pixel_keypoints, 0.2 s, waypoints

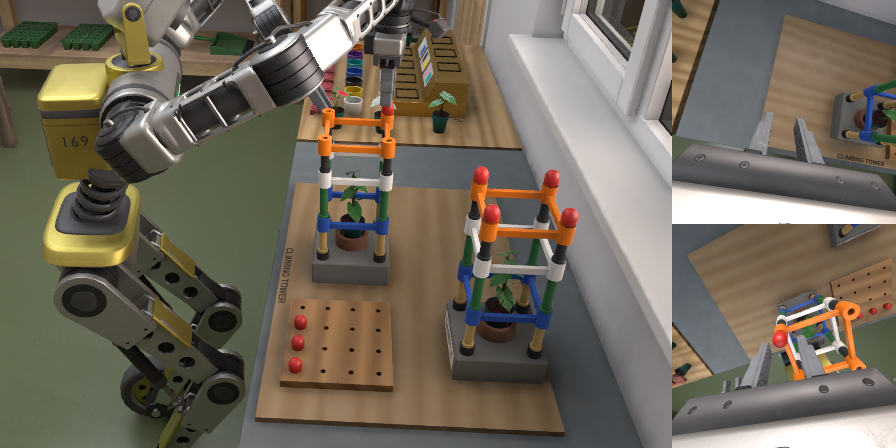R 94 -236 1239, -1 83 56, -18 55 -81, 36. L -24 -257 1487, 51 73 46, -4 56 -83, 30. Base. Camera 854, 3 -83 -56

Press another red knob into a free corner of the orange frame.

R546210475544300477541319476 L459255500 B500500500
